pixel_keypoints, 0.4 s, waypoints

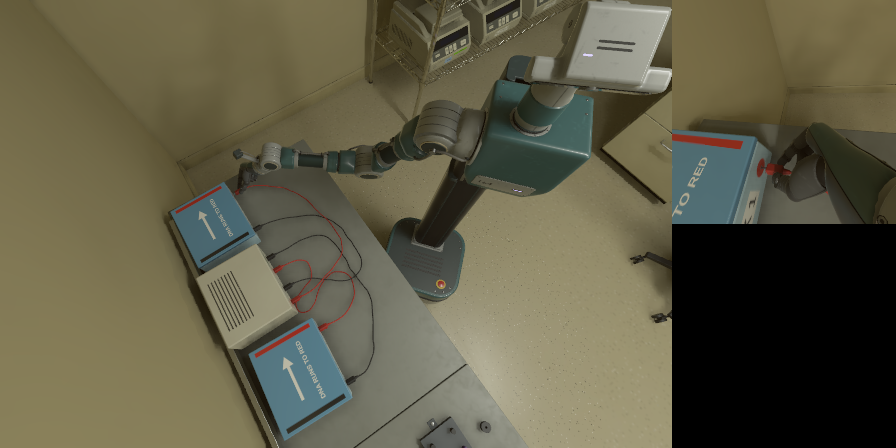R -354 -132 1188, -44 78 44, -44 -62 65, 3, tips 15 32 124, 16 56 126, 7 45 63, -10 43 56, -22 42 51. Base. Camera 1077, -5 -38 -92

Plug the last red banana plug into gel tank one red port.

R412401510403447502402446497t504528489i505474488m500499500r500499500l501499501 B500500500
